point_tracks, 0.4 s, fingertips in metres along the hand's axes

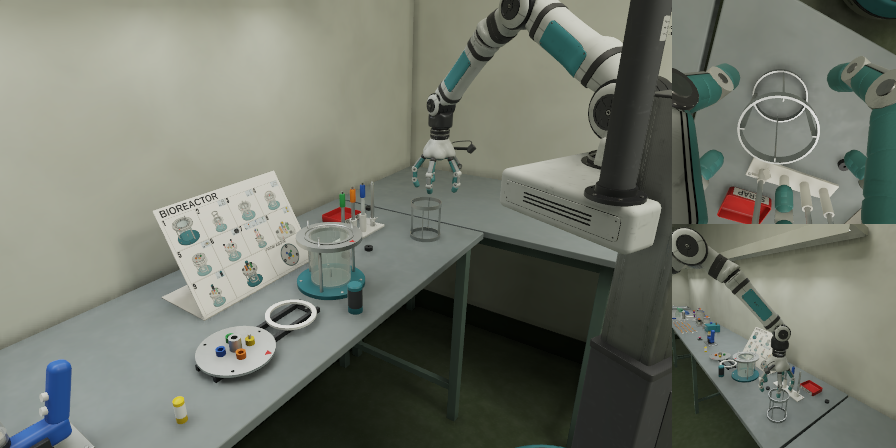R 328 -130 1553, 4 93 38, -93 17 -33, 114, tips 0 -65 147, 61 -20 147, 38 52 147, -38 52 147, -61 -20 147. Base. Camera 673, -4 -92 -38
0: (438.3, 146.2, 1.507)
1: (454.1, 179.9, 1.575)
2: (418.6, 185.9, 1.530)
3 thumb: (0.000, -0.065, 0.147)
4 index: (0.061, -0.020, 0.147)
5 middle: (0.038, 0.052, 0.147)
6 ring: (-0.038, 0.052, 0.147)
7 little: (-0.061, -0.020, 0.147)
base: (0.000, 0.000, 0.000)

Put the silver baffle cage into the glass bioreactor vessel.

0: (437.9, 147.2, 1.513)
1: (454.4, 180.6, 1.582)
2: (417.2, 186.8, 1.535)
3 thumb: (0.000, -0.068, 0.147)
4 index: (0.065, -0.021, 0.147)
5 middle: (0.040, 0.056, 0.147)
6 ring: (-0.040, 0.056, 0.147)
7 little: (-0.065, -0.021, 0.147)
